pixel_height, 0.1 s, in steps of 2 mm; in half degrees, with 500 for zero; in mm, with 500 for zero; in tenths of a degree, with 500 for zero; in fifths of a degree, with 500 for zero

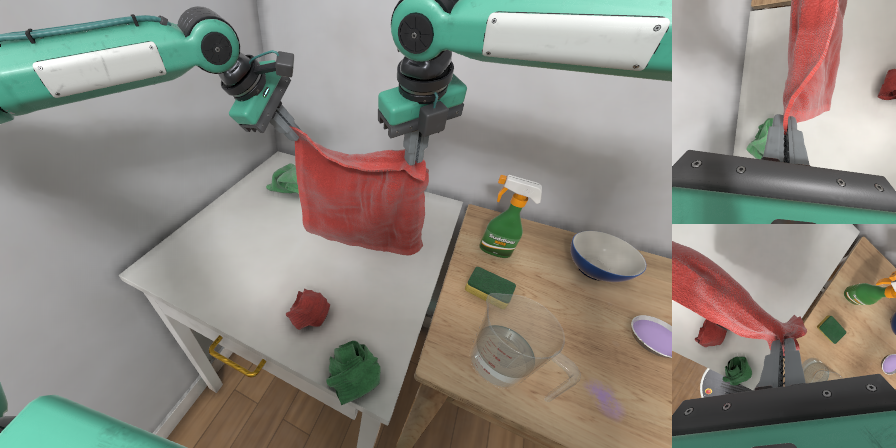R 129 266 464, 11 97 24, 94 -18 29, 3. L -84 279 572, 46 82 33, -39 52 -76, 3. Base. Head 17 42. Camera 1389, 0 67 74, 100 0 0

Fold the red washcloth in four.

R413154561500500500501 L292131555500500500498 B500500500 E499500
